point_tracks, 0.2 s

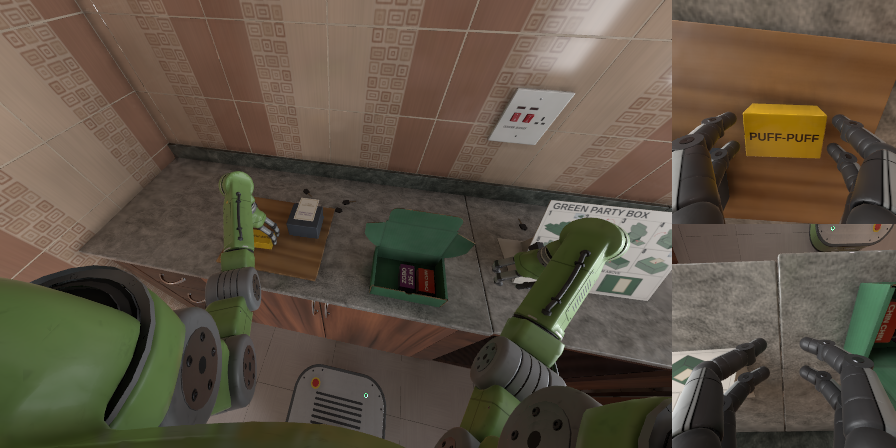R 499 157 646, 3 50 86, -98 -16 12, 35, tips 18 -26 147, 18 25 147, -18 26 146, -18 -25 146. L -287 46 844, 0 62 78, -99 -10 8, 105, tips 19 60 147, 18 -61 147, -18 -60 147, -18 60 147. Base. Head 12 52. Camera 1631, 0 -61 -79
0: (539.8, 262.9, 0.542)
1: (518.5, 279.2, 0.642)
2: (497.9, 275.6, 0.649)
3: (0.018, -0.026, 0.147)
4: (0.018, 0.025, 0.147)
5: (-0.018, 0.026, 0.146)
6: (-0.018, -0.025, 0.146)
10: (249.2, 214.5, 0.750)
11: (243.0, 233.5, 0.849)
12: (275.0, 236.9, 0.839)
13: (0.019, 0.060, 0.147)
14: (0.018, -0.061, 0.147)
15: (-0.018, -0.060, 0.147)
16: (-0.018, 0.060, 0.147)
base: (0.000, 0.000, 0.000)
head: (0.201, 0.909)

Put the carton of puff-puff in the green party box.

0: (540.1, 263.0, 0.542)
1: (518.7, 279.3, 0.642)
2: (498.1, 275.7, 0.649)
3: (0.018, -0.025, 0.147)
4: (0.018, 0.026, 0.146)
5: (-0.018, 0.026, 0.147)
10: (250.0, 216.5, 0.756)
11: (243.7, 235.0, 0.855)
12: (275.5, 238.4, 0.845)
13: (0.019, 0.061, 0.146)
15: (-0.018, -0.061, 0.147)
16: (-0.018, 0.061, 0.147)
